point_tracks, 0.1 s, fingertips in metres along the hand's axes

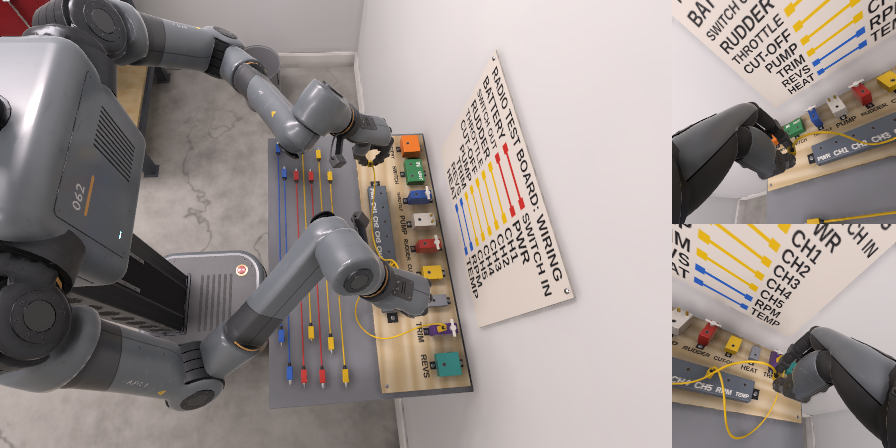R 121 135 696, -1 39 92, 98 19 -7, 0, tips 17 35 124, 24 57 125, 6 45 63, -14 43 56. L 75 -143 819, -2 36 93, -96 27 -12, 0, tips 18 -35 123, 24 -58 125, 6 -45 63, -14 -43 56. Base. Camera 850, 5 -38 -92
0: (412.6, 279.4, 0.586)
1: (394.4, 294.5, 0.697)
2: (405.0, 296.7, 0.695)
3 thumb: (0.017, 0.035, 0.124)
4 index: (0.024, 0.057, 0.125)
5 middle: (0.006, 0.045, 0.063)
6 ring: (-0.014, 0.043, 0.056)
10: (375.7, 125.0, 0.707)
11: (364.7, 159.1, 0.818)
12: (373.3, 156.8, 0.821)
13 thumb: (0.018, -0.035, 0.123)
14 index: (0.024, -0.058, 0.125)
15 middle: (0.006, -0.045, 0.063)
16 ring: (-0.014, -0.043, 0.056)
base: (0.000, 0.000, 0.000)

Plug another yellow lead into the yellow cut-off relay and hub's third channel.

0: (431.2, 277.4, 0.586)
1: (409.4, 282.5, 0.703)
2: (419.8, 284.8, 0.702)
3 thumb: (0.021, 0.053, 0.117)
4 index: (0.023, 0.039, 0.117)
6 ring: (-0.013, 0.042, 0.057)
10: (382.5, 132.5, 0.702)
11: (372.1, 173.4, 0.804)
12: (380.7, 171.1, 0.807)
13 thumb: (0.021, -0.049, 0.119)
14 index: (0.023, -0.044, 0.120)
16 ring: (-0.014, -0.043, 0.057)
